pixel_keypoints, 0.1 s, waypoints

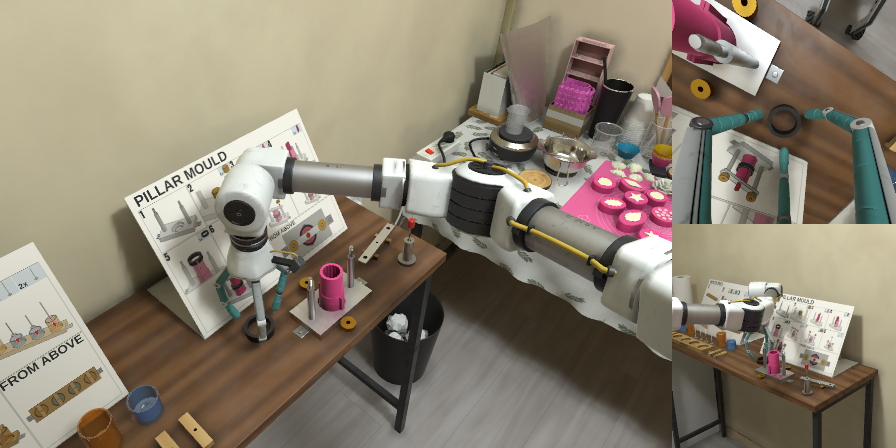R -147 178 959, -4 75 66, -70 46 -55, 72, tips 0 -42 200, 37 21 200, -36 21 200. Base. Camera 798, 0 -76 -65

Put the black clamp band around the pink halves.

R417587516442628515403673513t500500500i500500500m500500500 B500500500
